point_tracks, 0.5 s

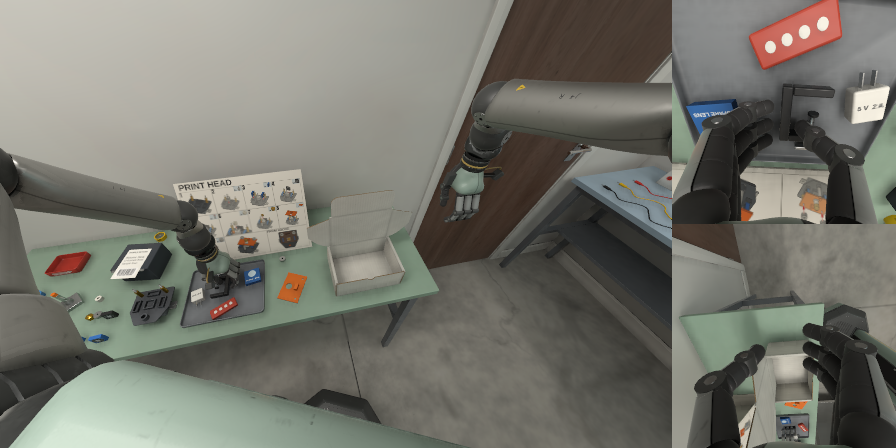R 334 -44 659, 0 67 74, 19 73 -66, 44, tips 0 -32 145, 23 30 147, 0 30 147, -23 30 147. L -373 190 760, 0 68 74, -98 15 -14, 25, tips 0 22 145, 23 -20 147, 0 -20 147, -23 -20 147. Base. Camera 720, 0 -67 -74
0: (466.4, 174.1, 0.571)
1: (443.0, 201.0, 0.680)
2: (454.4, 215.8, 0.638)
3: (0.000, -0.032, 0.145)
4: (0.023, 0.030, 0.147)
5: (0.000, 0.030, 0.147)
6: (-0.023, 0.030, 0.147)
10: (210.9, 259.2, 0.672)
11: (218.3, 280.1, 0.757)
12: (232.0, 277.7, 0.763)
13: (0.000, 0.022, 0.145)
14: (0.023, -0.020, 0.147)
15: (0.000, -0.020, 0.147)
16: (-0.023, -0.020, 0.147)
base: (0.000, 0.000, 0.000)

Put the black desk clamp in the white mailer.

0: (467.3, 174.3, 0.569)
1: (443.7, 201.1, 0.679)
2: (455.2, 216.1, 0.637)
10: (213.8, 262.8, 0.685)
11: (220.9, 282.6, 0.771)
12: (234.4, 280.2, 0.777)
14: (0.023, -0.020, 0.146)
15: (0.000, -0.020, 0.146)
16: (-0.023, -0.020, 0.146)
